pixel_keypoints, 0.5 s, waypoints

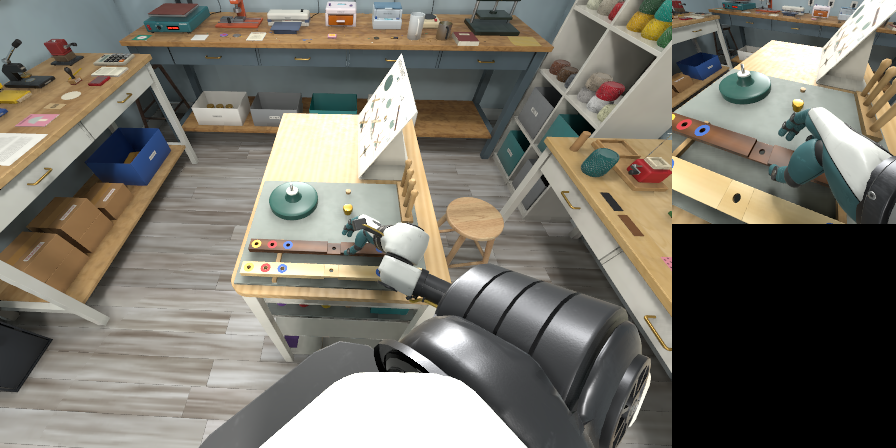R 33 49 737, -54 50 68, 5 -78 62, 48, tips 15 16 125, 24 78 125, 6 79 125, -10 40 66, -21 39 59. Base. Head -37 52. Camera 668, 0 -62 -78

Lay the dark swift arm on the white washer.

R537502531511547532511521523t500500500i500500500m499500500r500500500l500500500 B500500500
